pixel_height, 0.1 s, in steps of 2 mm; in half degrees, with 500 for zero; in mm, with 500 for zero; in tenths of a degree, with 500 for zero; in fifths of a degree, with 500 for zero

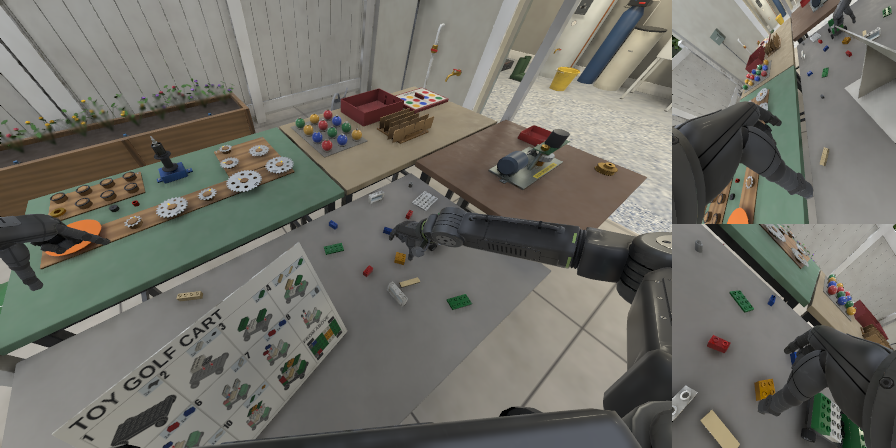R 191 574 410, 0 100 -1, -52 1 85, 50, tips 13 -3 104, 13 81 106, 5 37 63, -8 34 55, -18 33 49. L -440 341 215, 0 100 0, -52 0 -86, 61, tips 13 11 103, 13 -89 104, 6 -36 62, -9 -34 55, -18 -33 50. Base. Head -4 49. Camera 1433, 0 75 66, 100 0 0

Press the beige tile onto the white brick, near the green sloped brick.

R410259417501515500485t500512487i500491488m500500500r500500500l500500499 L071260547500500500499t500500500i500500500m500500499r500500499l500500500 B500500500
